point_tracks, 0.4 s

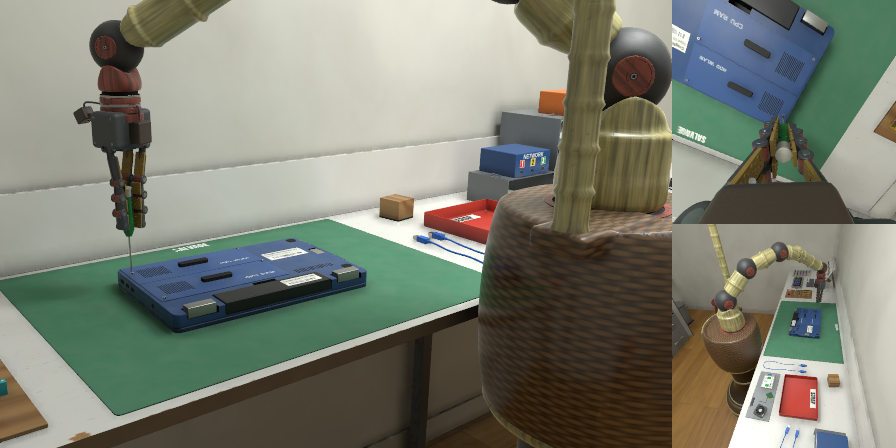R -350 -12 1179, -2 96 27, -39 24 -89, 13. Base. Camera 448, 2 -96 -27
0: (122.2, 145.1, 1.147)
1: (132.8, 213.9, 1.194)
2: (120.0, 218.3, 1.164)
base: (0.000, 0.000, 0.000)

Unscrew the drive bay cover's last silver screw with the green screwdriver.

0: (121.4, 143.9, 1.146)
1: (131.7, 213.9, 1.185)
2: (120.7, 215.9, 1.172)
